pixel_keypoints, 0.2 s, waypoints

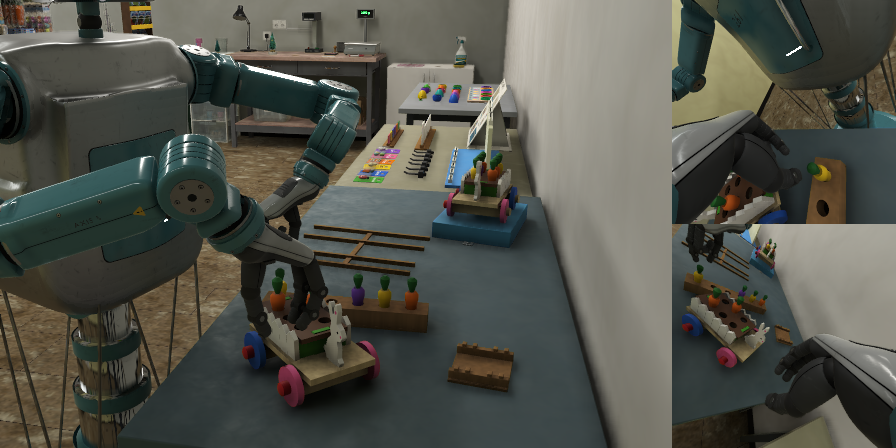R -64 115 787, 0 95 33, 81 -19 55, 30, tips 15 25 124, 24 69 125, 6 69 125. L -102 52 1176, 0 95 31, 82 -18 54, 14, tips 15 -26 124, 15 -68 126, 7 -43 74. Base. Camera 1403, 0 -95 -32

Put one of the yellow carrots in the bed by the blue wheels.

R442500500425653498465635501t501499500i500500500m500500500 L440445513451538515432545512t500500500i500500500m500500500 B500500500
